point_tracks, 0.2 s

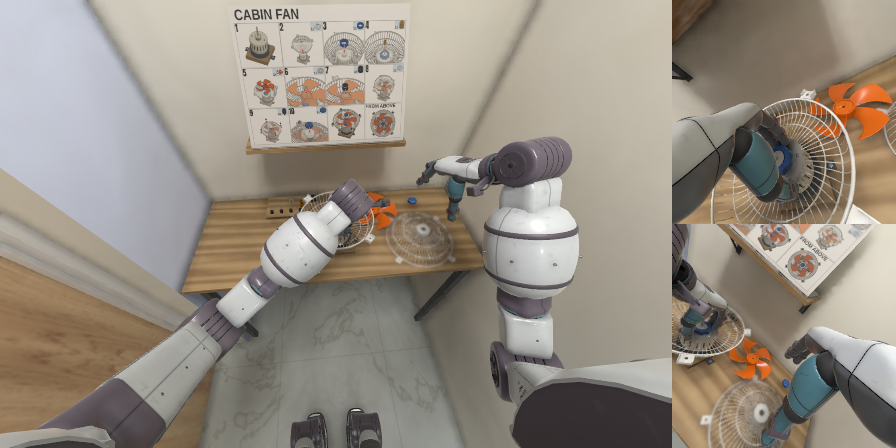R 290 -78 645, 1 53 85, -37 -79 50, 119, tips 21 -14 152, 30 130 154, 6 130 155. L 18 -4 781, -1 63 77, 31 74 -60, 66, tips 21 -16 153, 34 -99 155, 8 -107 155. Base. Head -5 51. Camera 731, 0 -63 -78
0: (454.0, 164.5, 0.543)
1: (450.8, 214.3, 0.611)
2: (422.1, 179.2, 0.680)
3: (0.021, -0.014, 0.152)
4: (0.030, 0.130, 0.154)
5: (0.006, 0.130, 0.155)
10: (341.4, 196.9, 0.688)
11: (344.4, 231.1, 0.756)
12: (336.5, 213.0, 0.807)
13: (0.021, -0.016, 0.153)
14: (0.034, -0.099, 0.155)
15: (0.008, -0.107, 0.155)
base: (0.000, 0.000, 0.000)
head: (-0.090, 0.894)

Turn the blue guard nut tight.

0: (454.3, 164.5, 0.543)
1: (451.0, 214.3, 0.610)
2: (422.3, 179.1, 0.679)
10: (349.3, 198.1, 0.684)
11: (351.0, 230.7, 0.756)
12: (343.7, 215.5, 0.798)
14: (0.033, -0.099, 0.155)
15: (0.009, -0.099, 0.154)
head: (-0.089, 0.894)
